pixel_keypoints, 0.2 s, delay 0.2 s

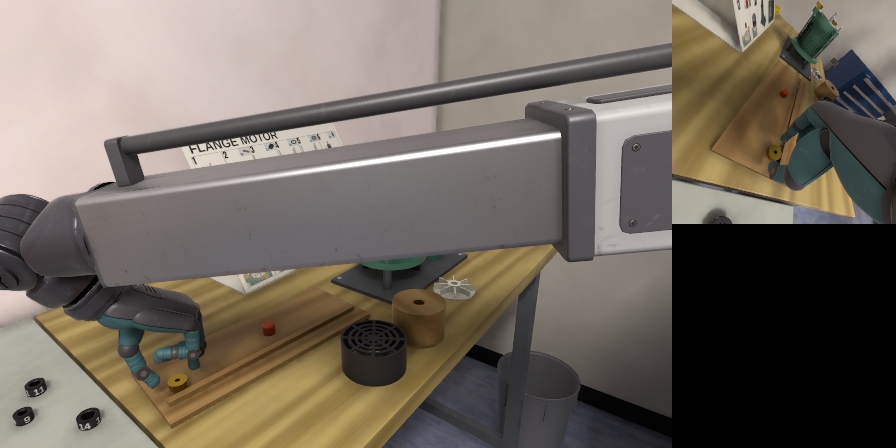R -200 177 532, 4 94 32, 80 -23 55, 16, tips 15 23 122, 15 72 123, 7 36 86, -9 31 78, -18 32 70. Base. Camera 1194, -4 -94 -33

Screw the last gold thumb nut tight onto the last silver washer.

R324601510324740507356719512t500500500i499500500r500500499l501500500 B500500500
